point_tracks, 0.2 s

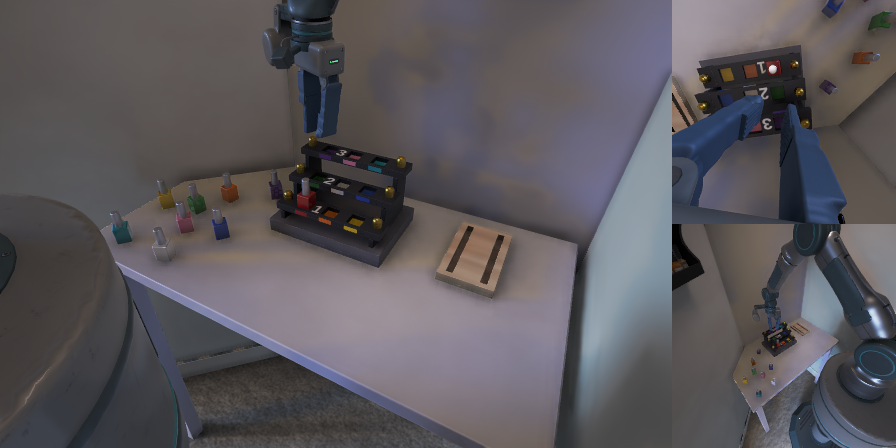R -40 -178 716, -1 80 60, -58 -50 64, 27. Camera 475, -1 -81 -59
0: (311.8, 54.8, 0.643)
1: (320.4, 129.2, 0.701)
2: (306.2, 120.4, 0.731)

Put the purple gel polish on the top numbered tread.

0: (289.4, 65.5, 0.679)
1: (298.5, 135.9, 0.735)
2: (288.2, 126.8, 0.767)
